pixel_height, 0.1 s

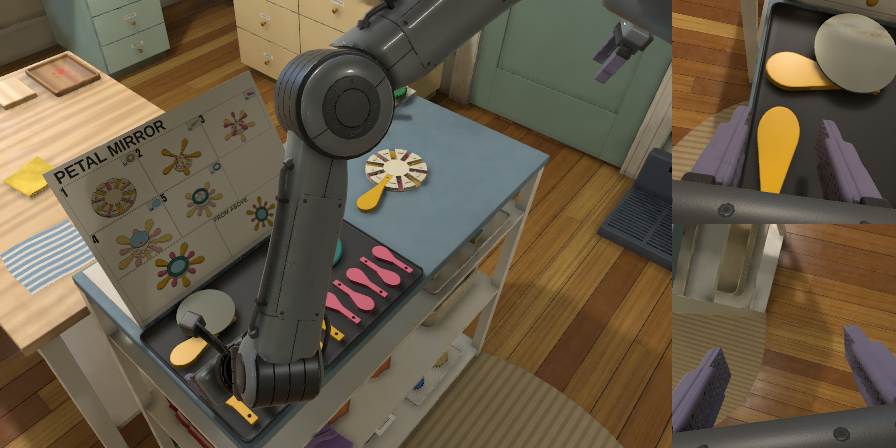R 641 677 1213, -36 93 8, 30 3 95, 94. L -187 753 441, -48 76 44, 67 -1 74, 54. Base. Camera 813, 0 71 71, 100 0 0

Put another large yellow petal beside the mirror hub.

R600066136 L208367055500500500500 B500500500
